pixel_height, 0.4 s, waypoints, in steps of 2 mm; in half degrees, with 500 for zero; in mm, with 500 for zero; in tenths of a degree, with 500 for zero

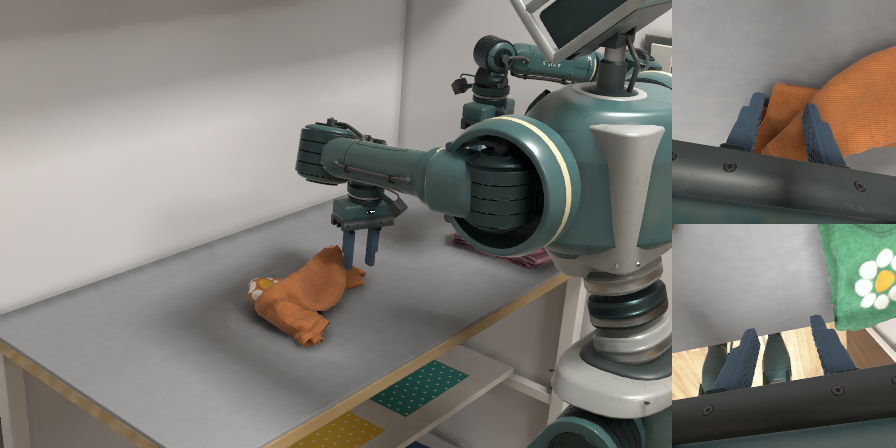R 300 536 1684, 0 100 -1, 67 1 75, 51. L 69 712 1606, -4 100 -3, -87 -5 -49, 38. Base. Camera 1545, 1 37 93, 100 -4 0

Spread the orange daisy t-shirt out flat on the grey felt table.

R482162505 L356274401500500500500 B500500500
